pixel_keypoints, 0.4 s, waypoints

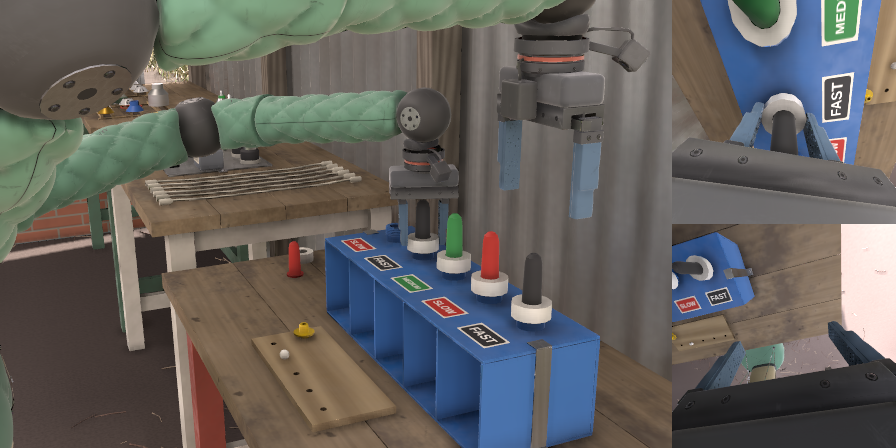R 209 -34 820, 2 96 29, 37 27 -89, 110. L 148 22 1374, 3 96 29, -100 2 1, 52. Base. Camera 611, -2 -96 -29

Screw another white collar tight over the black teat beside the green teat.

R712272500 L586415501567515510603520492 B500500500
